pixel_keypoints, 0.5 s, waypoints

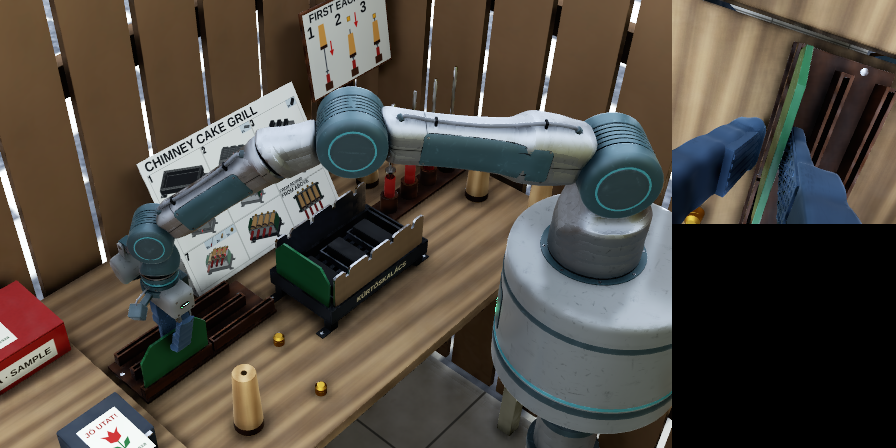R -296 204 1641, 1 76 65, -73 -44 52, 16. Base. Camera 1325, 0 -76 -65

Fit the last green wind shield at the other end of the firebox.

R327596499339671503333663497 B500500500
